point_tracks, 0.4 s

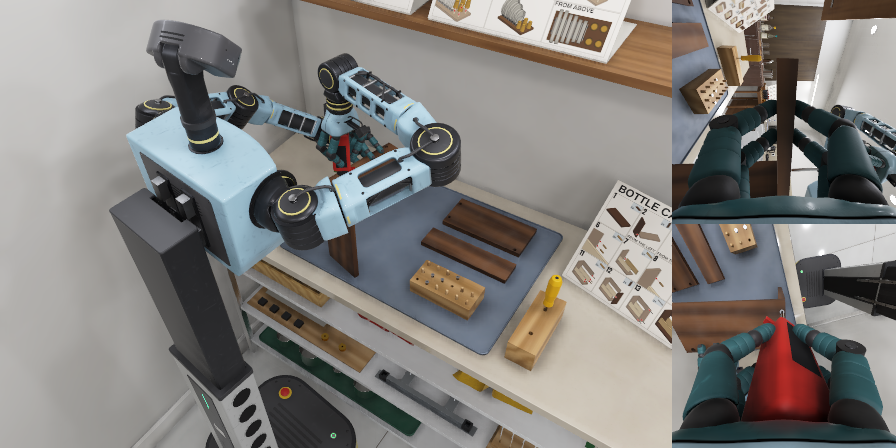R 14 -161 1381, 4 72 69, -79 45 -43, 16, tips 20 -15 128, 19 17 129, -19 19 130, -19 -17 129. L 110 -185 1604, 67 44 -60, -11 -74 -66, 8, tips 18 13 130, 19 -12 130, -19 -12 130, -19 12 130. Base. Camera 1291, -8 -70 -71
0: (339.0, 112.4, 1.298)
1: (346.5, 152.5, 1.388)
2: (334.8, 158.5, 1.373)
3: (0.020, -0.015, 0.128)
4: (0.019, 0.017, 0.129)
5: (-0.019, 0.019, 0.130)
6: (-0.019, -0.017, 0.129)
10: (345.2, 140.7, 1.676)
11: (374.2, 151.8, 1.595)
12: (374.9, 160.2, 1.614)
13: (0.018, 0.013, 0.130)
14: (0.019, -0.012, 0.130)
15: (-0.019, -0.012, 0.130)
16: (-0.019, 0.012, 0.130)
base: (0.000, 0.000, 0.000)

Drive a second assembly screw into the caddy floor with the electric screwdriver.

0: (339.9, 115.8, 1.306)
1: (344.9, 156.9, 1.393)
2: (338.1, 160.1, 1.384)
3: (0.018, 0.013, 0.111)
4: (0.019, -0.027, 0.095)
5: (-0.019, -0.027, 0.095)
6: (-0.019, 0.026, 0.096)
10: (345.1, 140.7, 1.678)
11: (374.2, 152.8, 1.599)
12: (374.7, 158.8, 1.612)
13: (0.018, -0.018, 0.111)
14: (0.019, 0.033, 0.089)
15: (-0.019, 0.032, 0.092)
16: (-0.019, -0.033, 0.086)
